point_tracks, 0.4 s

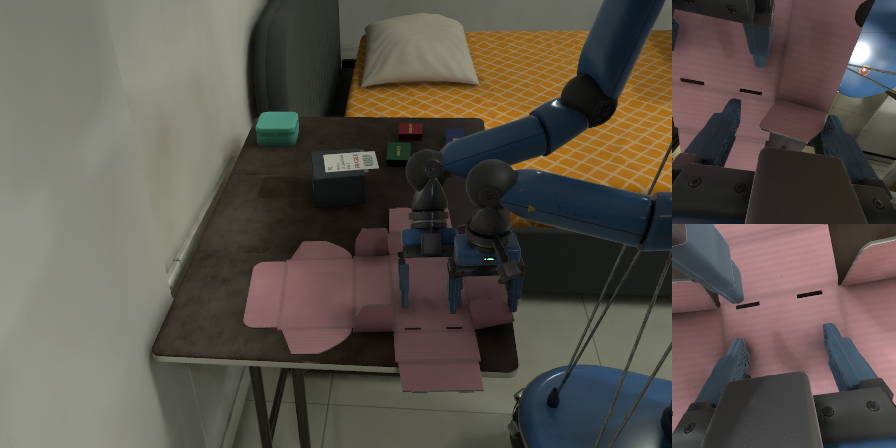R 165 131 1223, 2 100 -2, -100 3 4, 79. L 240 128 1151, 5 83 56, 100 -3 -4, 86. Camera 828, -4 -82 -57
0: (427.9, 229.1, 1.226)
1: (458.5, 297.4, 1.221)
2: (401.3, 298.7, 1.225)
10: (486.4, 241.7, 1.084)
11: (514.2, 300.4, 1.149)
12: (448.9, 302.3, 1.153)

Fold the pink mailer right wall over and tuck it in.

0: (428.2, 236.2, 1.233)
1: (458.9, 304.0, 1.229)
2: (401.8, 305.4, 1.234)
10: (458.7, 235.6, 1.080)
11: (486.9, 295.0, 1.145)
12: (422.6, 296.5, 1.149)
